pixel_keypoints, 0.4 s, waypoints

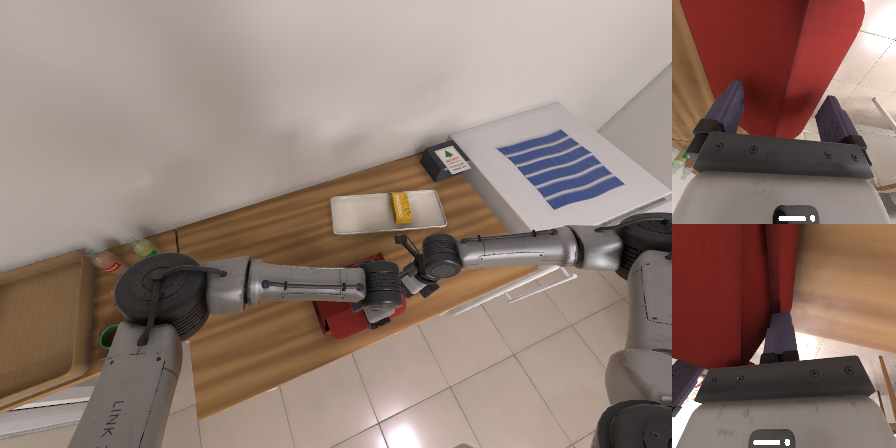R 181 172 687, -24 60 76, 80 -32 51, 0. L 73 184 614, -3 44 90, 37 84 -40, 90. Base. Camera 764, 0 -49 -87

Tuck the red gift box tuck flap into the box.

R589564504564599501571592507 L540615526537647546520588516
